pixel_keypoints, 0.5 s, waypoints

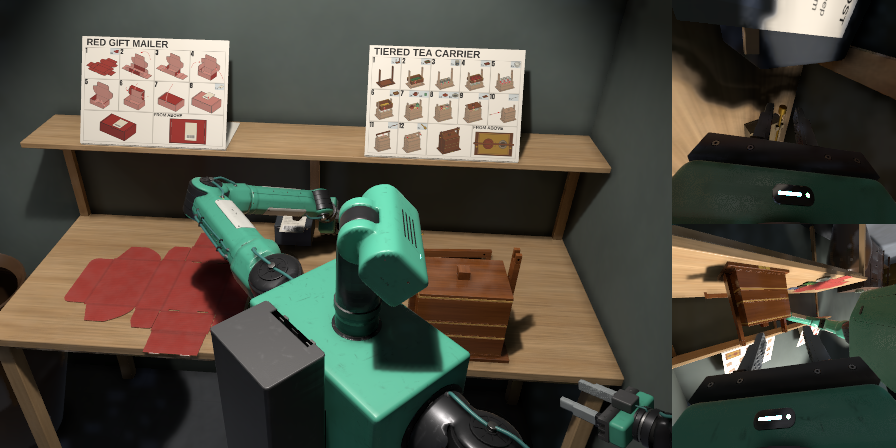R 464 331 1111, -61 -18 77, -77 36 -53, 55. L -1 4 1876, 22 30 93, 9 -95 29, 30. Base. Camera 1868, 1 -84 -55

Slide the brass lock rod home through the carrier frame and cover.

R800794500748739500727768500 L494488517504495516503515516 B500500500
